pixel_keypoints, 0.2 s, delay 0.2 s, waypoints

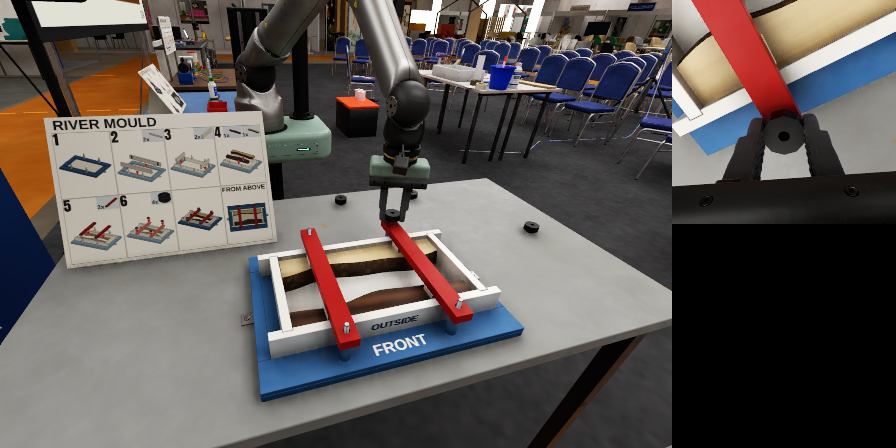R 120 -20 675, -3 85 53, -99 -8 7, 31. Base. Camera 437, 3 -85 -53

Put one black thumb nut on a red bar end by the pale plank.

R562403500560486496551482504 B500500500
